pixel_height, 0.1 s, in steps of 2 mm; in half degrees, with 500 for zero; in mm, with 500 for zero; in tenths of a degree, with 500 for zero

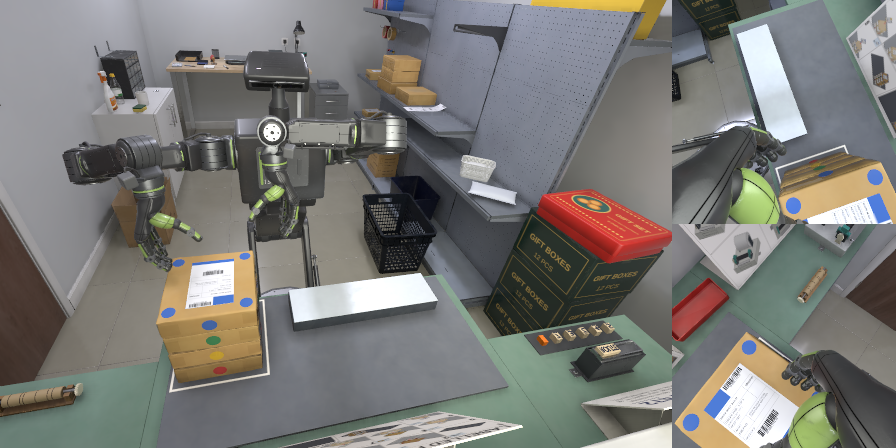R -314 492 572, 68 74 -3, -70 63 -33, 80, tips 15 -1 124, 21 94 125, 4 95 125, -13 95 121, -27 96 107. L -133 475 668, -45 75 -48, -75 -61 -27, 80, tips 15 0 124, 21 -95 126, 4 -94 125, -13 -95 122, -28 -96 107. Base. Camera 1612, 4 57 82, 100 -6 0

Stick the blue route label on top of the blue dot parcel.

R153245568490500497499t500500500i500500500m500500500r500500500l500500500 L281224572490516495499t500500501i500500500m500500500r500500500l500500500 B500500500
